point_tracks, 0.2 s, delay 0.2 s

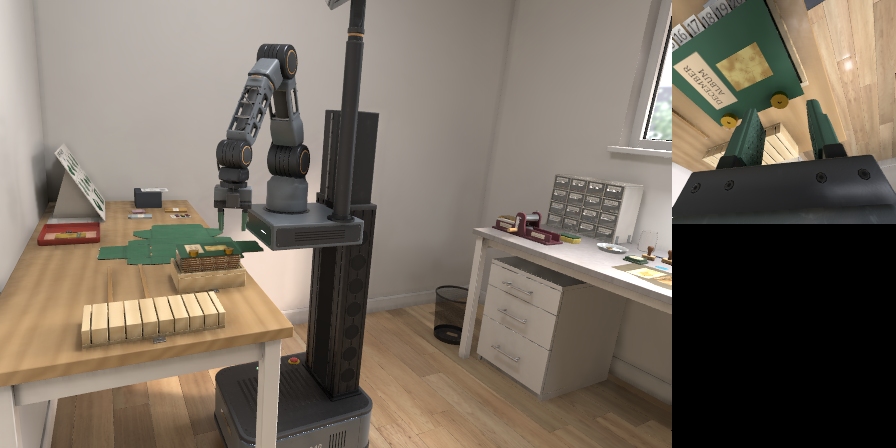R -275 3 1166, -8 97 23, 98 3 21, 46. Base. Camera 460, 8 -97 -23
0: (232.8, 179.3, 1.139)
1: (218.8, 223.7, 1.160)
2: (244.4, 224.5, 1.173)
base: (0.000, 0.000, 0.000)

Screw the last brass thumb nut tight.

0: (243.0, 162.6, 1.171)
1: (224.9, 207.4, 1.170)
2: (257.3, 205.7, 1.226)
